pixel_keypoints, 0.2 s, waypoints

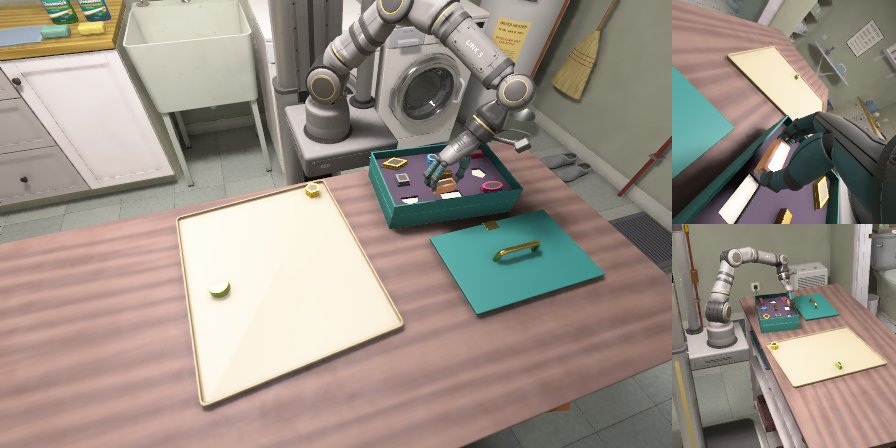R 242 -93 746, -2 65 76, -95 23 -22, 45, tips 13 10 105, 20 68 105, 5 68 105. Base. Camera 1478, 2 -65 -76

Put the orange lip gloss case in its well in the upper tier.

R634377550628439539608443548t501514499i500493500m500493499 B499500500
